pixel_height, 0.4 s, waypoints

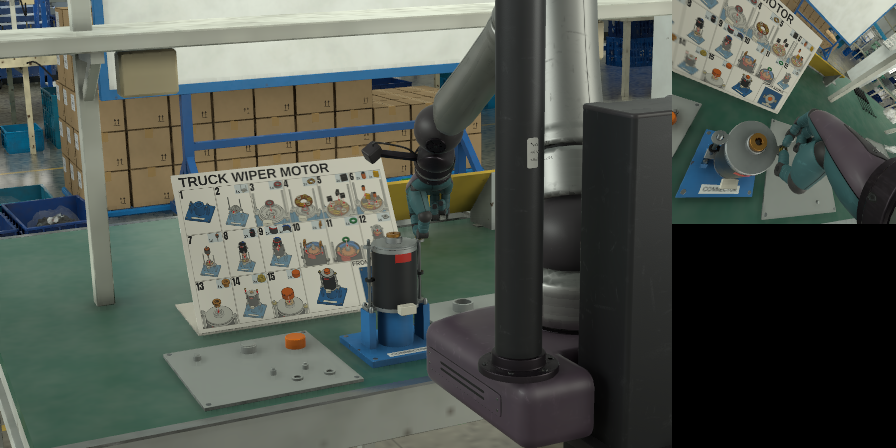R 125 483 1817, 0 100 1, -7 -1 100, 0, tips 17 36 105, 18 57 108, 6 44 69, -10 41 61, -21 40 55. Base. Camera 662, -1 24 97, 100 3 0

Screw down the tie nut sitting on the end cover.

R419239179500575499500t501504498i501495498m500500499r500500499l500501499 B500500500
